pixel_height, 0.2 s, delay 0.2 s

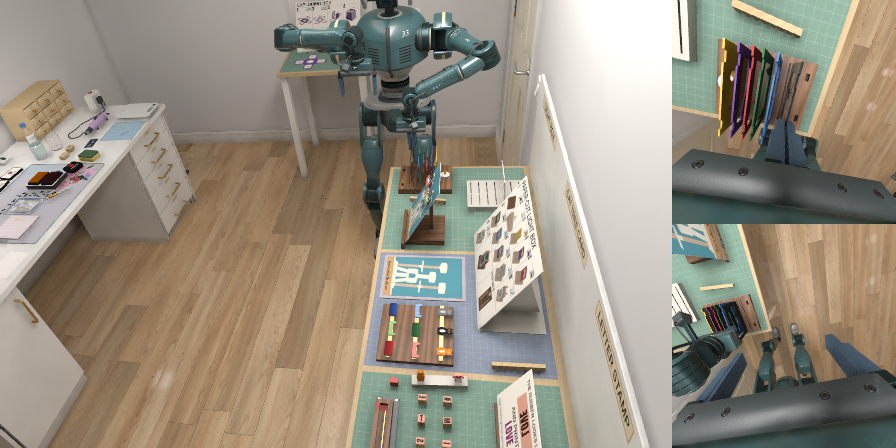R -31 876 1765, 0 100 0, -98 0 17, 110. L 154 1124 1740, -1 100 -5, -98 0 17, 2. Base. Camera 1283, -9 65 76, 99 13 0

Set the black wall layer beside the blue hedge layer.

R358091407 L412148148500500500501 B500500500
